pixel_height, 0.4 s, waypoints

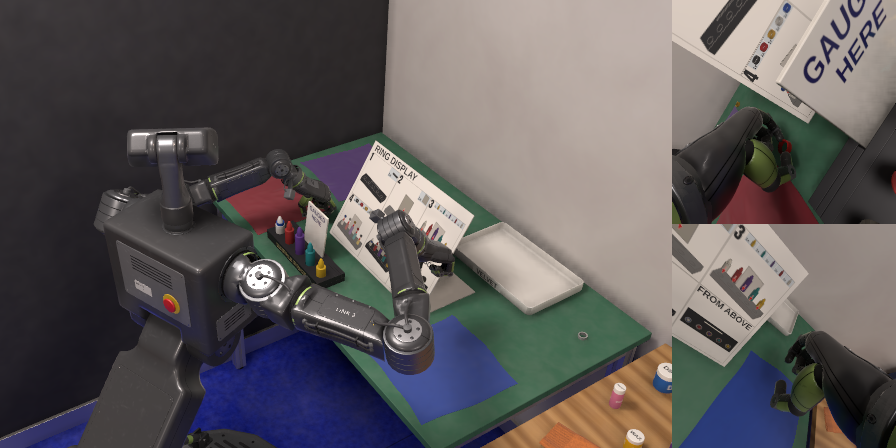R 230 1163 1371, 8 100 -5, 84 -4 53, 17, tips 17 25 106, 17 69 107, 6 43 74, -10 40 66, -21 40 59. L -44 1316 1834, -1 99 12, -99 1 -14, 8, tips 18 -30 106, 18 -63 107, 6 -44 64, -10 -41 58, -21 -41 53. Base. Camera 1347, 0 59 81, 100 -1 0

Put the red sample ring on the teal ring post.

R430279184500500500501t499500500i500500500m500500500r500501499l500500500 L304193109500500500496t500499499i500504498m500500501r500501501l501501501 B500500500
